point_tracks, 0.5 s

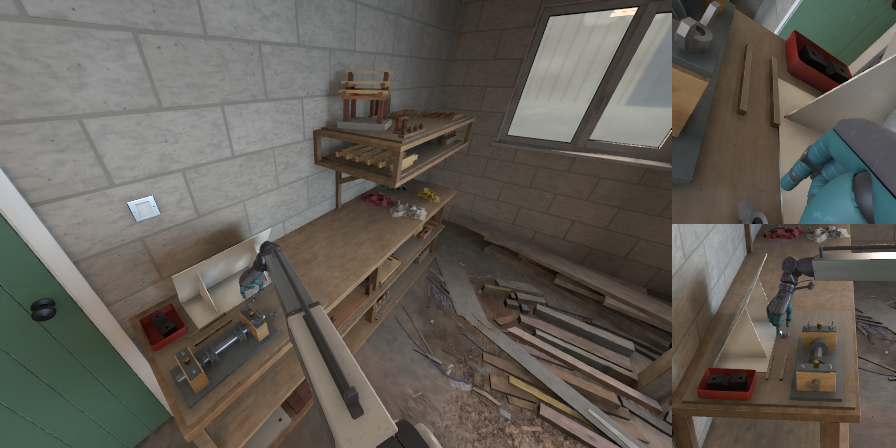R -374 310 1071, 0 85 53, -92 20 -33, 29, tips 15 14 122, 15 81 123, 7 36 86, -8 31 78, -18 32 70. Base. Camera 1685, 0 -85 -53
0: (245.8, 272.9, 1.007)
1: (256.8, 291.1, 1.079)
2: (245.2, 294.4, 1.063)
3: (0.015, 0.014, 0.122)
4: (0.015, 0.081, 0.123)
5: (0.007, 0.036, 0.086)
6: (-0.008, 0.031, 0.078)
7: (-0.018, 0.032, 0.070)
base: (0.000, 0.000, 0.000)

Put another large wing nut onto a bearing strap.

0: (247.1, 277.8, 1.020)
1: (255.6, 296.2, 1.088)
2: (248.8, 298.2, 1.078)
3: (0.015, 0.026, 0.122)
4: (0.015, 0.064, 0.123)
7: (-0.017, 0.032, 0.070)
